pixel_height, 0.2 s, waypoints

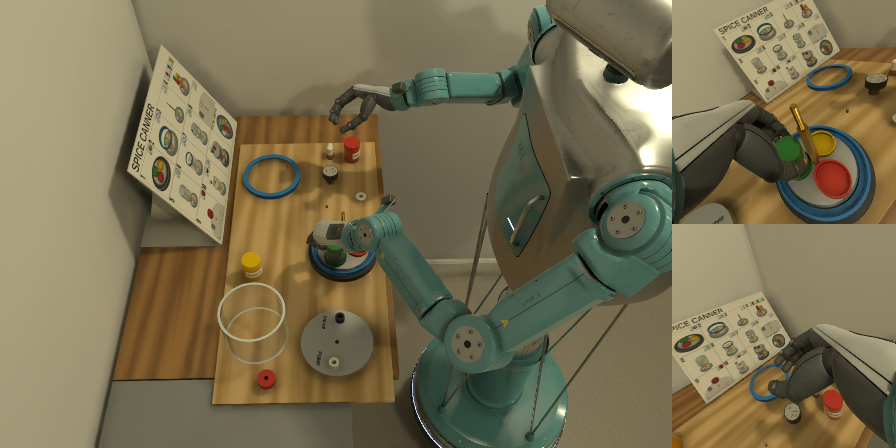R 1 969 1049, -69 58 -43, -53 1 85, 23, tips 15 28 124, 24 65 125, 6 66 125. L -13 1098 802, 6 95 32, 97 2 -24, 36, tips 15 -19 124, 21 -69 125, 4 -69 125. Base. Camera 1180, -1 79 62, 100 1 0

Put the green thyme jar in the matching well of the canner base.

R339122211500500500499t500500500i500500500m500500500 L333243083501500499506t500503500i500497500m500497500 B500500500
